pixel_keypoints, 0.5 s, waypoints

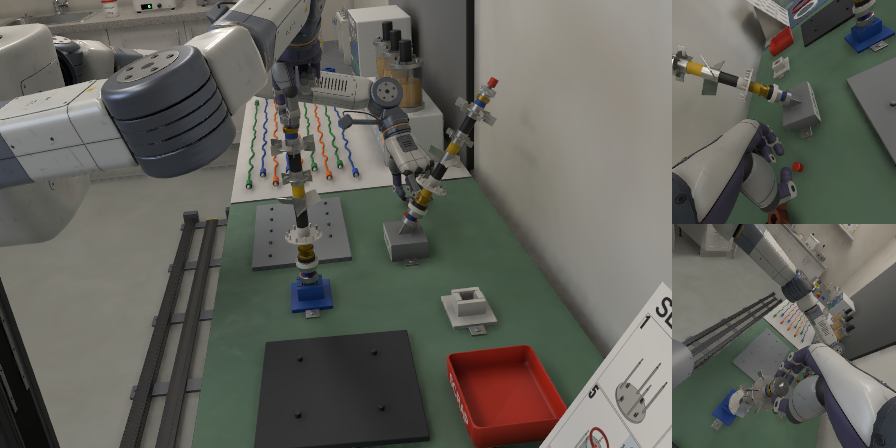R -68 -164 1019, 9 90 43, -20 -41 89, 22, tips 14 29 124, 24 67 125, 6 64 124, -10 41 59, -21 40 53. L 147 -47 1387, 9 90 43, -41 -37 83, 9, tips 17 -30 107, 18 -64 108, 7 -43 74, -10 -40 66, -21 -39 59. Camera 612, -9 -90 -43

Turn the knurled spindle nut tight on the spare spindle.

R444219499448342510460335490t503515496i499492498m500494498r500501498l500500500 L567384500567462498572468502t500500500i500500500m500500500r500500499l500501501
